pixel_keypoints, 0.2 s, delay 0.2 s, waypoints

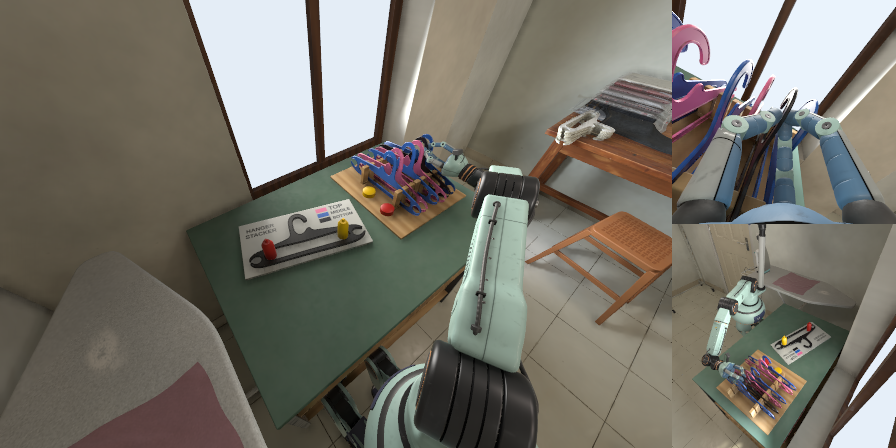R 340 -276 906, -67 -62 42, 74 -51 43, 2, tips 0 -11 147, 6 5 146, -6 5 146. Base. Camera 668, 0 -66 -75

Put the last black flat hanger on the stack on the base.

R620405482590381486593380481t500514493i485490490m515490489 B500500500
